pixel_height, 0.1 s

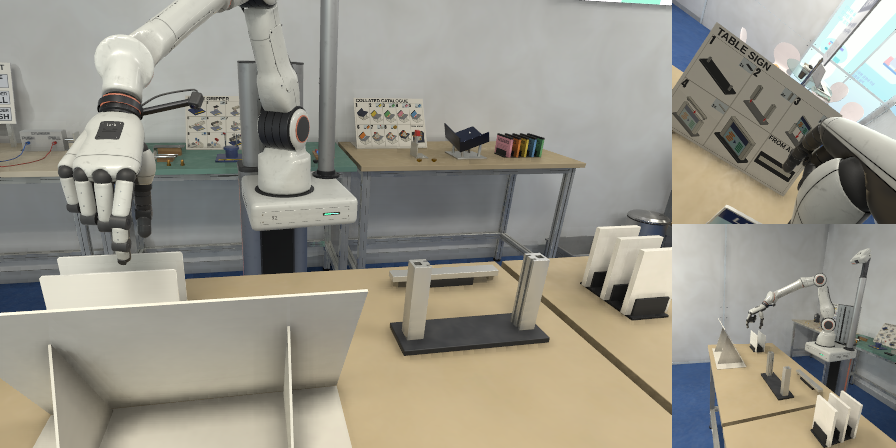R -310 280 630, 1 100 -4, 12 -4 -99, 54, tips 21 15 177, 22 120 178, 8 61 106, -14 57 94, -31 56 84. Base. Camera 502, 1 36 93, 100 -3 0

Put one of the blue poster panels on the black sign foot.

R109240215498503500487t500509500i500488500m500500501r499500500l500500500 B500500500
